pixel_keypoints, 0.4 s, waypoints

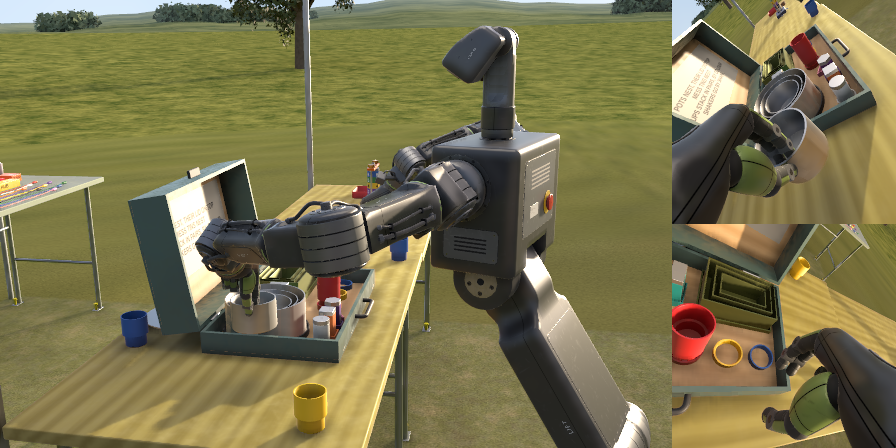R 104 21 1840, 2 97 24, -77 -14 63, 46, tips 15 16 124, 24 77 125, 6 78 126, -10 41 66, -21 39 59. L -170 163 1339, 4 91 42, -6 42 -91, 0, tips 15 -40 124, 23 -54 125, 7 -53 125, -10 -43 56, -22 -42 51. Base. Camera 668, -2 -97 -24

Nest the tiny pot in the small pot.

R559413564567478559552471567t499499500i500500500m500500500r500500500l500500500 L428501604428580601427573599t501486495i499507497m499507497r500500500l501501501 B500500500
